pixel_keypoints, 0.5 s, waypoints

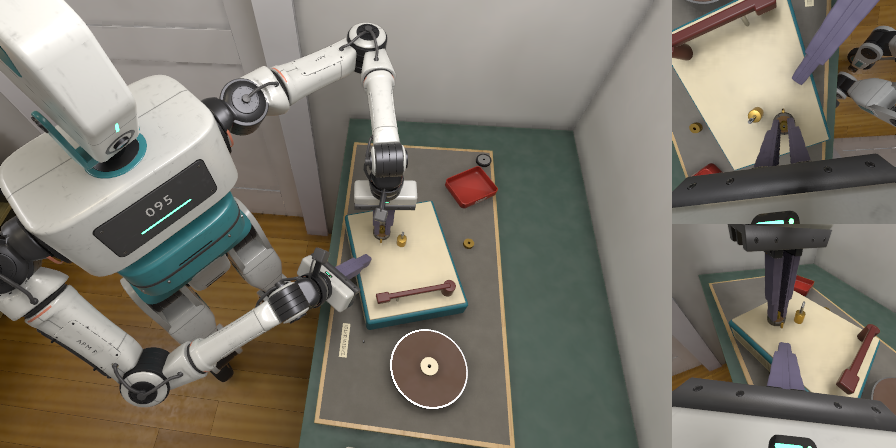R 67 87 959, 60 -23 77, 72 57 -39, 0. L 112 10 990, 5 50 86, -100 -1 7, 14. Base. Camera 963, -6 -50 -86

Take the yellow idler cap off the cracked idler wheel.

R497583512523556513530564514 L550451473544495475552494476 B500500500
